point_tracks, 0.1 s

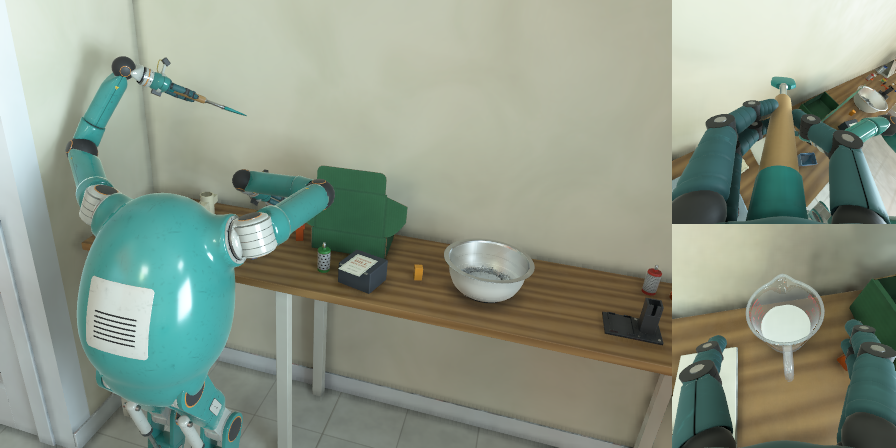R -235 -79 2156, 30 27 91, 91 22 -36, 126, tips 0 -75 145, 12 74 147, -12 74 147. L -481 -429 1981, 77 24 59, 56 19 -81, 11, tips 0 14 145, 12 -14 146, -12 -13 146. Base. Camera 1027, 3 -89 -45
0: (256.7, 190.8, 2.046)
1: (253.3, 197.3, 2.182)
2: (288.0, 205.7, 2.129)
3: (0.000, -0.075, 0.145)
4: (0.012, 0.074, 0.147)
5: (-0.012, 0.074, 0.147)
10: (157.5, 81.2, 1.910)
11: (193.1, 95.0, 1.968)
12: (189.8, 94.9, 1.993)
13: (0.000, 0.014, 0.145)
14: (0.012, -0.014, 0.146)
15: (-0.012, -0.013, 0.146)
base: (0.000, 0.000, 0.000)

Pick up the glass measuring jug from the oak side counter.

0: (257.7, 191.6, 2.052)
1: (254.3, 198.1, 2.189)
2: (288.9, 206.4, 2.136)
3: (0.000, -0.075, 0.146)
5: (-0.012, 0.074, 0.146)
10: (157.4, 81.1, 1.910)
11: (192.5, 94.8, 1.972)
12: (190.3, 94.8, 1.989)
13: (0.000, -0.017, 0.126)
14: (0.012, 0.015, 0.130)
15: (-0.012, 0.010, 0.135)
